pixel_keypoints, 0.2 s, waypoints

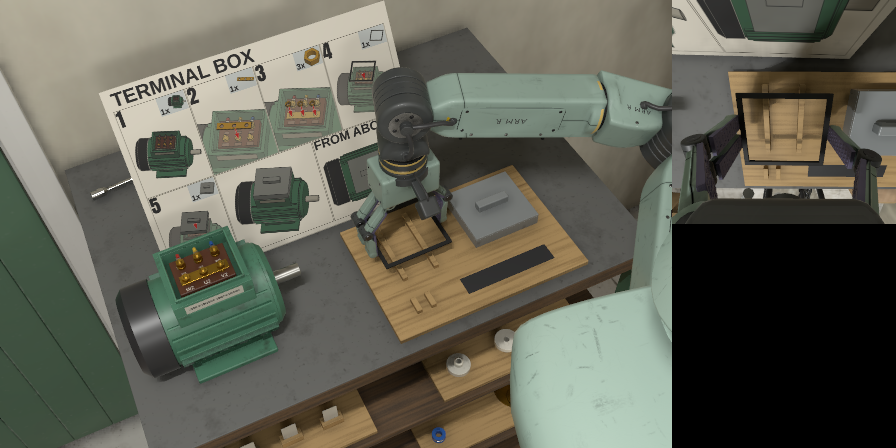R 99 7 1186, 8 62 78, 92 -36 19, 103. Base. Camera 1855, -8 -62 -78

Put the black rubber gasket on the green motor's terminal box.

R562417490525523491599479491 B500500500
